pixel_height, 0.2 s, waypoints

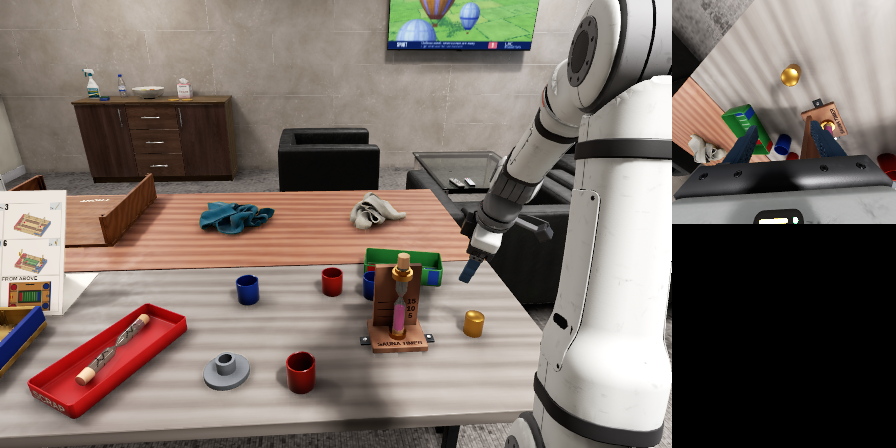R 279 434 755, -13 93 35, -39 28 -88, 75. Camera 620, 0 42 91, 100 -1 0

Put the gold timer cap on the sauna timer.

R474270163492487488500
